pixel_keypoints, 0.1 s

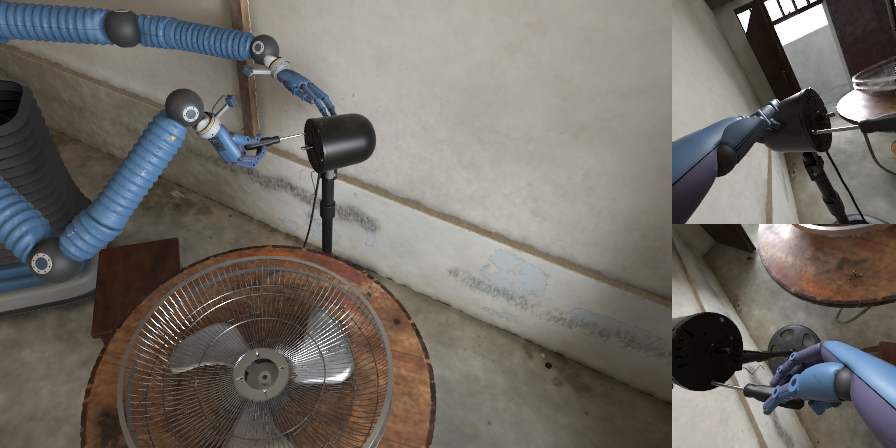R -207 -219 1264, 53 -22 82, 16 97 16, 18, tips 14 26 144, 23 57 142, 6 61 142, -9 36 58. L -101 -300 1370, 15 95 28, -85 -2 53, 6, tips 62 -120 84, 26 -136 133, 1 -146 137, -19 -135 133. Camera 1616, 5 -68 -73

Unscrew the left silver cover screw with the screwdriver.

R390375500422370503424383498t501516499i499493497m500490496r500500500 L457282500t500499500i500500500m500500500r500500500
